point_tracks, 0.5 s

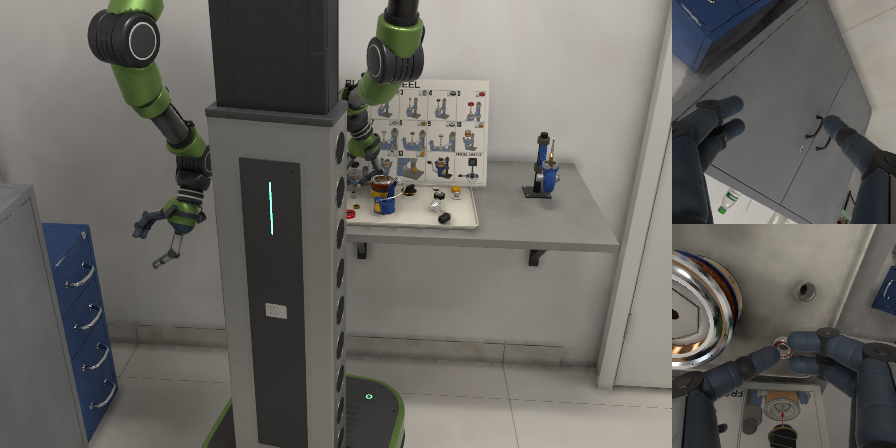R 59 -107 1956, -15 90 41, -96 -4 -27, 6, tips 0 -12 129, 12 11 130, -12 11 130. L -429 54 1632, -70 66 28, 53 74 -42, 72, tips 0 45 145, 12 -44 146, -12 -44 146. Base. Camera 1567, 0 -89 -45
0: (363.4, 143.0, 1.907)
1: (360.7, 184.4, 1.960)
2: (351.7, 183.9, 1.953)
3: (0.000, -0.012, 0.129)
4: (0.012, 0.011, 0.130)
5: (-0.012, 0.011, 0.130)
10: (181.8, 211.9, 1.598)
11: (157.3, 261.8, 1.613)
12: (140.3, 231.7, 1.651)
13: (0.000, 0.045, 0.145)
14: (0.012, -0.044, 0.146)
15: (-0.012, -0.044, 0.146)
base: (0.000, 0.000, 0.000)

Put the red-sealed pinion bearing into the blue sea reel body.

0: (363.7, 137.8, 1.900)
1: (360.6, 179.4, 1.953)
2: (352.5, 179.0, 1.947)
3: (0.000, -0.011, 0.128)
4: (0.012, 0.010, 0.130)
5: (-0.012, 0.010, 0.130)
10: (181.8, 212.0, 1.598)
11: (157.3, 261.9, 1.613)
12: (140.3, 231.6, 1.651)
13: (0.000, 0.046, 0.145)
14: (0.012, -0.045, 0.146)
